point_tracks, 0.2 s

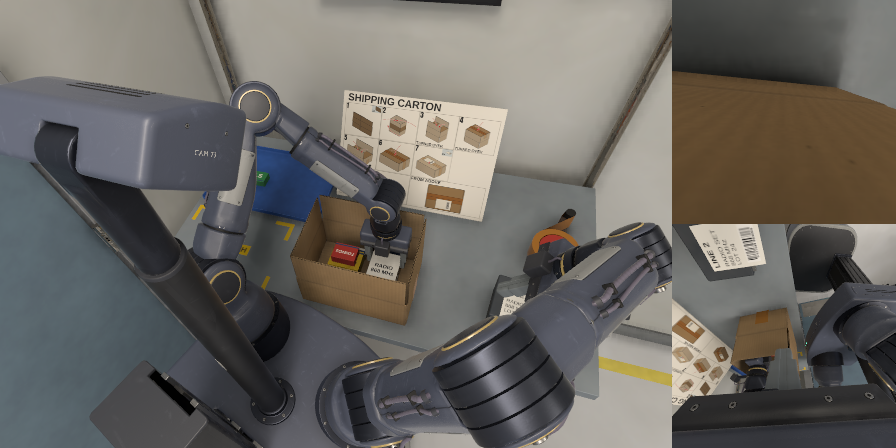R 292 112 737, -43 32 85, -45 74 -50, 0. L 124 86 1058, 10 60 79, 95 19 -26, 71. Base. Camera 1832, -10 -60 -79
0: (567.6, 272.9, 0.635)
1: (507.0, 283.4, 0.742)
2: (504.1, 292.9, 0.732)
10: (385.0, 229.1, 0.963)
11: (403.6, 261.9, 1.046)
12: (367.3, 254.0, 1.070)
base: (0.000, 0.000, 0.000)

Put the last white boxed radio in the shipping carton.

0: (567.6, 272.7, 0.635)
1: (507.0, 283.3, 0.742)
2: (504.1, 292.8, 0.732)
10: (385.1, 228.9, 0.962)
11: (406.0, 262.4, 1.044)
12: (365.0, 253.4, 1.071)
